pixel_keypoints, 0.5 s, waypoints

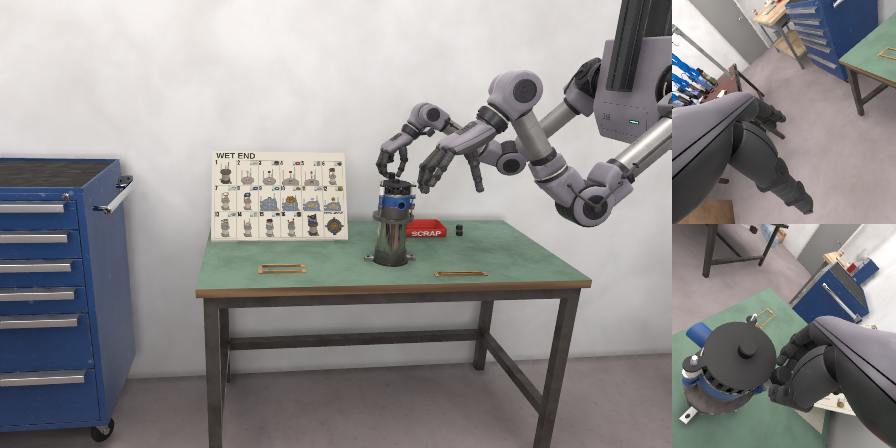R 189 -168 1769, -4 95 32, -95 6 -30, 28, tips 15 26 124, 22 68 125, 5 68 125, -11 41 62, -27 38 57. L 235 -77 1074, -4 95 30, 100 2 7, 96, tips 15 12 123, 26 -105 124, 5 -106 125, -16 -106 122, -40 -102 103. Base. Camera 653, 4 -95 -30

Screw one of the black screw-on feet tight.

R558371503556422507553425496t500504500i500495500m500495500r500499504l500500502 L620353500t500500500i500500500m500500500 B500500500
